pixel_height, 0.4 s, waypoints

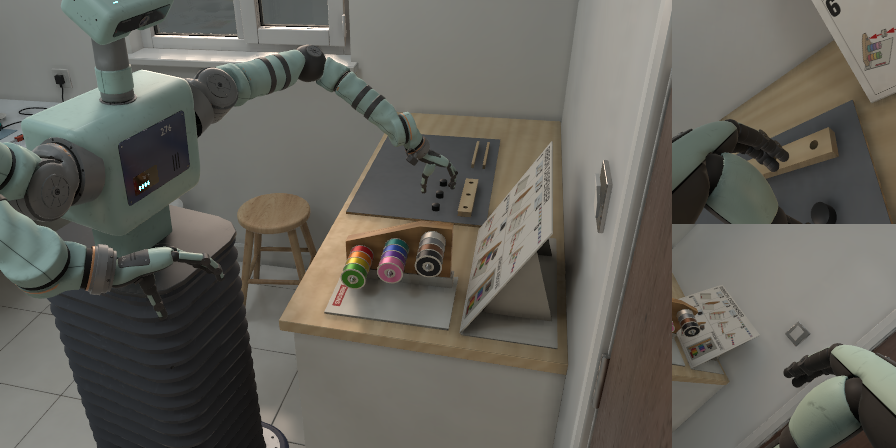R -234 535 734, 48 87 16, 82 -50 27, 81, tips 13 -10 103, 18 89 104, 3 90 105. L 236 790 1518, 2 100 1, -97 2 -24, 65, tips 12 0 105, 18 -78 106, 3 -78 105. Base. Camera 875, -2 51 86, 100 5 0

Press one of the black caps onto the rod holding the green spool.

R188292340500500500500t500500500i500500500m500500500 L437187073497498501501t500500500i500499500m500500500 B500500500
